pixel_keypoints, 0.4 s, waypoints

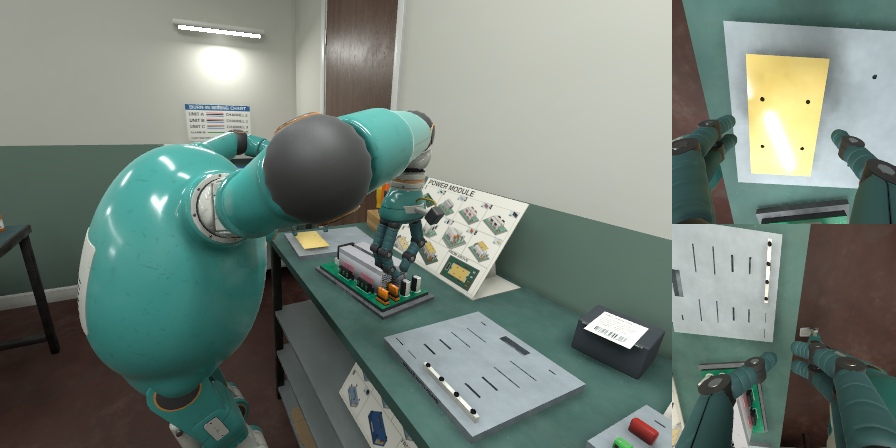R 113 77 611, -3 95 31, -83 15 -53, 15, tips 0 -16 145, 12 15 147, -12 15 146. L -98 22 1271, -4 95 31, 93 -8 35, 105, tips 0 62 145, 12 -61 147, -12 -61 147. Base. Camera 482, 2 -95 -31

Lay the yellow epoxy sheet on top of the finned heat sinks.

R566466500567558500553564501t500500500i500499500m500499500 L474473506488517503460520508t500500500i500501500m500501500 B500500500
